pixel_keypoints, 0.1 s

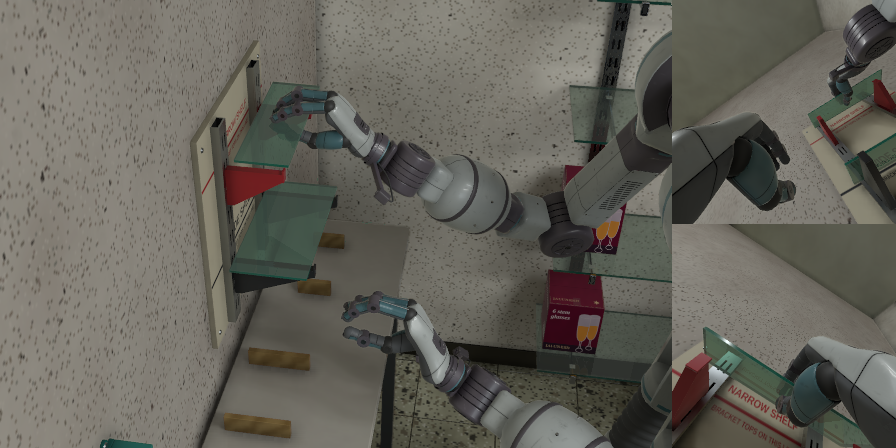R -99 -186 1649, -99 0 16, -9 -82 -56, 1, tips 21 48 151, 28 69 154, 5 69 154. L 31 166 1535, -99 -9 14, 0 83 56, 28, tips 21 -34 153, 30 -82 154, 6 -82 154. Base. Camera 1256, 0 -83 -56

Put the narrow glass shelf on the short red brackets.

R503350498439359499438348500t502519493i501481492m501491495 Lt500500500m500500499
